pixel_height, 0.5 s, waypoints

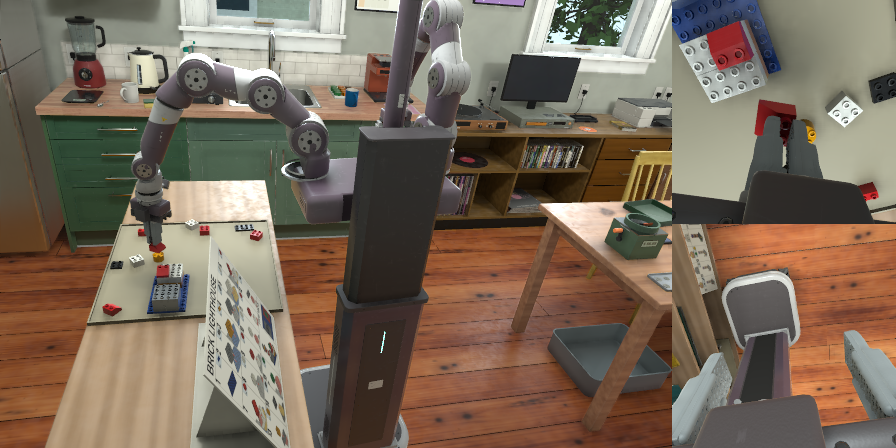R 238 563 1558, 0 100 0, 96 0 28, 94. L -450 745 1147, -1 100 0, -95 -1 32, 8. Base. Camera 866, 4 50 87, 100 -8 0

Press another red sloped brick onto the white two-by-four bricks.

R390144303 L160235145500550499492 B500500500
